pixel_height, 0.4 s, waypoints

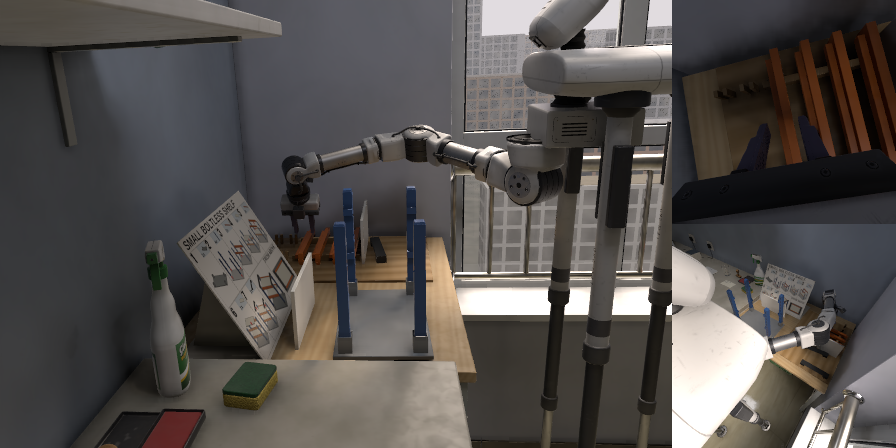R -122 495 1632, 4 91 42, 99 1 -11, 39. Base. Camera 579, -1 28 96, 100 5 0

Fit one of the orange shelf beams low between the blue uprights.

R305240037500500500500 B500500500
